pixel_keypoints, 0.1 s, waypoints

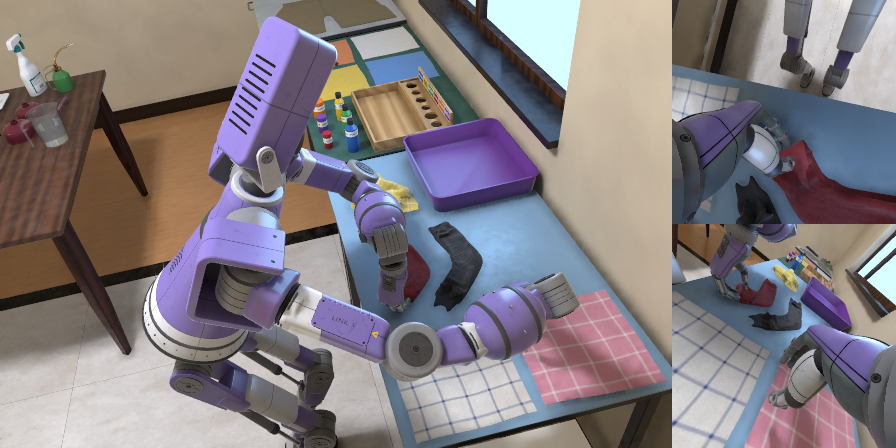R 389 213 1234, 13 74 66, -20 -63 75, 48, tips 15 15 124, 21 78 126, 4 79 125, -12 79 122. L 161 173 1432, 43 20 88, 29 -95 8, 15, tips 16 -32 124, 21 -61 125, 4 -63 125, -12 -61 121. Base. Camera 1876, -13 -74 -66

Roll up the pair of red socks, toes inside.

R680589500682663498668624502t500500500i500500500m500500500r500500500 L545594502564593502560608502t499497500i500505500m500504500r500503500 B500500500
